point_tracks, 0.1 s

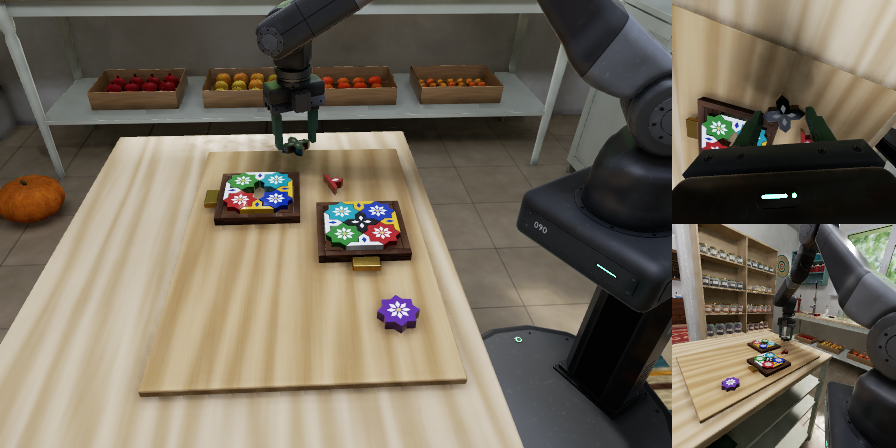R -81 -172 1034, -1 80 60, 89 -26 37, 61. Base. Camera 566, 1 -80 -60
0: (292.6, 81.0, 0.962)
1: (276.1, 142.3, 1.019)
2: (313.0, 134.2, 1.049)
base: (0.000, 0.000, 0.000)

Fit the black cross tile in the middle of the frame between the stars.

0: (277.6, 89.5, 0.925)
1: (263.0, 150.9, 0.988)
2: (298.7, 145.7, 1.006)
